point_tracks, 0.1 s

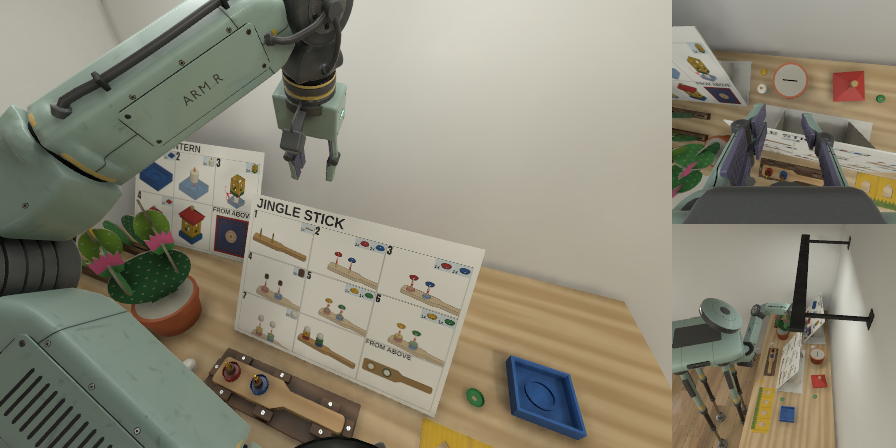R -38 -98 461, -4 47 88, 96 25 -9, 46. Base. Camera 544, 0 -78 -62
0: (310.0, 106.8, 0.355)
1: (295.1, 161.9, 0.464)
2: (331.4, 170.5, 0.458)
base: (0.000, 0.000, 0.000)

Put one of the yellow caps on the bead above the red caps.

0: (300.9, 114.3, 0.398)
1: (287.8, 153.9, 0.512)
2: (320.7, 162.8, 0.511)
